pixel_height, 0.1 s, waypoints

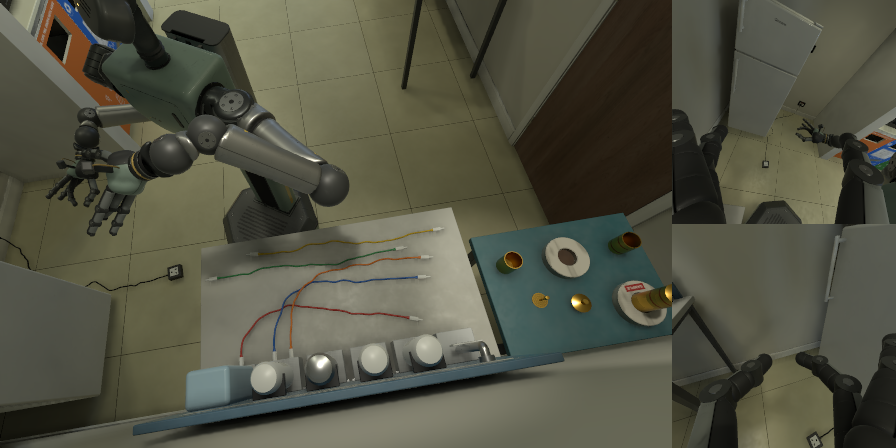R -963 1015 544, -9 35 -93, -100 1 10, 26, tips 0 -23 145, 23 102 129, 0 21 147, -23 103 129. L -557 605 361, -93 37 -6, -19 -31 93, 126, tips 0 75 145, 23 -102 130, 0 -73 147, -23 -102 130. Base. Camera 1138, -5 92 40, 100 5 0

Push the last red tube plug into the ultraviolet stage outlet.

R080201124500500500501t500500500i500500500m500500500r500500500 L092193529513492503488t500491500i500500500m500509500r500500500 B500500500
